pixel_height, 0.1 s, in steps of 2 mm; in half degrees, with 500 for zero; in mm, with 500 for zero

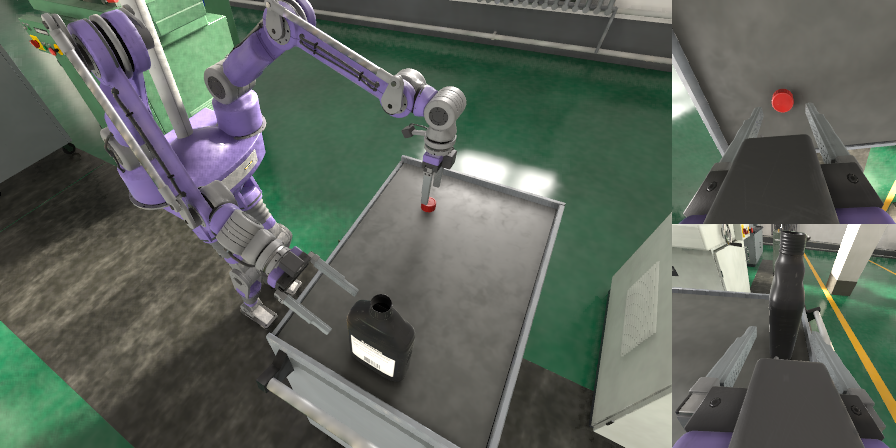R -38 598 322, 78 34 -53, -56 0 -83, 80. L 200 655 680, 0 100 0, -56 0 -83, 63. Camera 1542, -5 75 66, 100 7 0

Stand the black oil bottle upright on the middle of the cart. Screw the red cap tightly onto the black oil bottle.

R352316472500500500500 L429195435
